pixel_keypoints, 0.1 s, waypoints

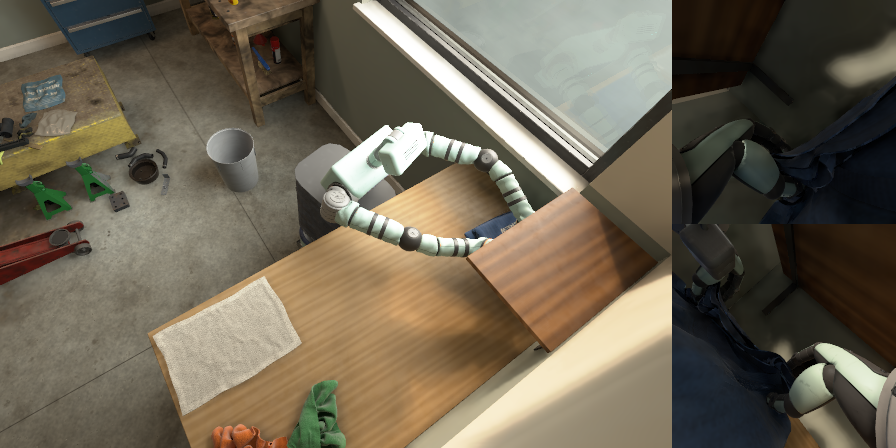R 706 217 1355, 44 69 58, 69 15 -70, 19, tips 13 25 104, 18 58 105, 3 56 105. L 877 135 1405, 44 68 58, -70 -15 70, 35, tips 12 -16 104, 18 -63 105, 3 -63 106. Base. Camera 1342, 3 -48 -88

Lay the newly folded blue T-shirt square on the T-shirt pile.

R679554500680583497688586503t500501500i500500501m500500500 L718520500712547500728552500t499500500i500499500m500500500 B500500500
